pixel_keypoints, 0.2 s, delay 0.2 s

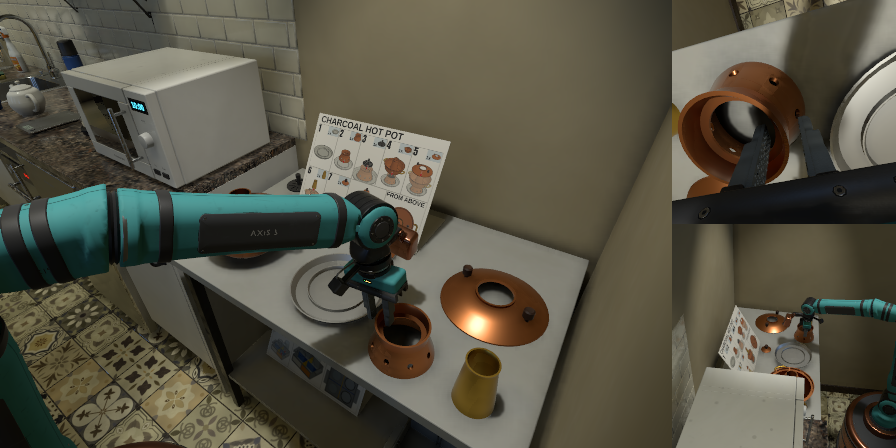R 89 182 758, 16 85 51, -79 -20 59, 30. Base. Camera 666, -5 -81 -58

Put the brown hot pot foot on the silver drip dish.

R536565501547638513539633490
